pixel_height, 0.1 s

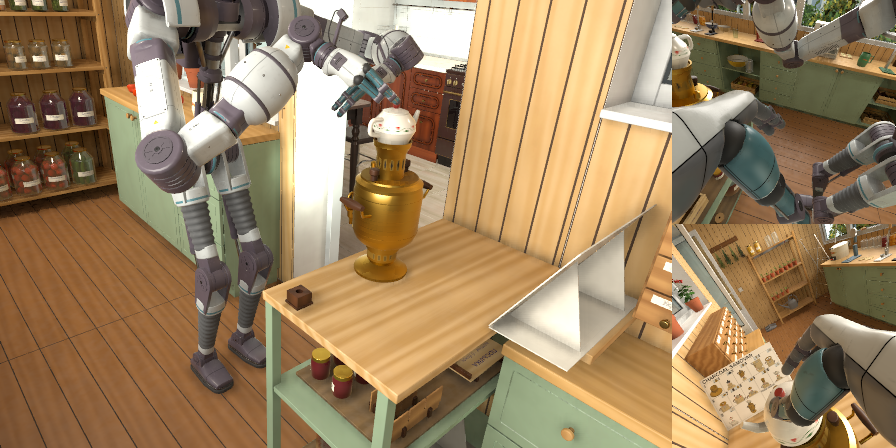R 140 230 1199, 82 57 10, 12 0 -99, 22, tips 22 28 153, 23 88 155, 9 54 93. L 50 341 1597, -59 78 20, 32 0 95, 119, tips 21 14 152, 34 -129 154, 9 -130 154. Base. Camera 708, 2 43 90, 100 -5 0

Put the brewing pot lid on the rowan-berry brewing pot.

R376085498500500500499t500500500i500501500m500500500 L345104367500500500499t500500500i500500500m500500500 B500500500
